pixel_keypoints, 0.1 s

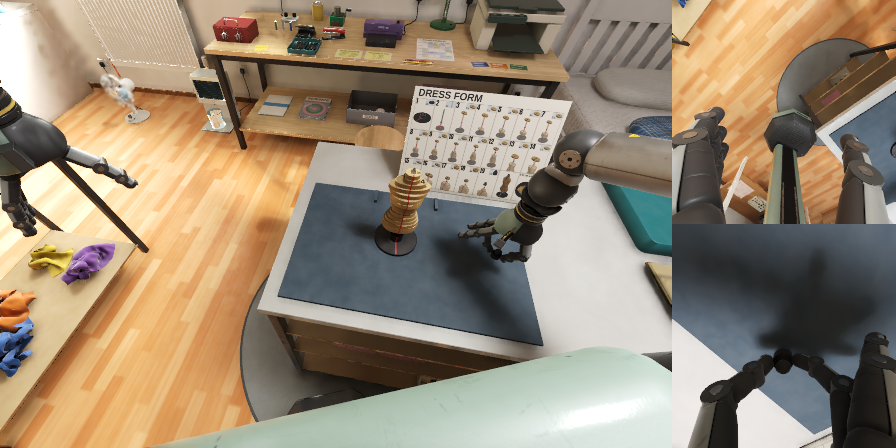R 410 71 727, 0 61 79, -68 -58 45, 19, tips 0 -20 144, 23 92 138, 0 17 146, -23 90 139. L -425 -42 473, 0 61 79, 82 -45 35, 126, tips 0 76 145, 23 -74 147, 0 -74 147, -23 -74 147. Base. Camera 678, 0 -61 -79

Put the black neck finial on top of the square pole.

R685469437665523450654514440t500506498i500498501m500490496r500500500 L179369499291435499191490499 B500500500
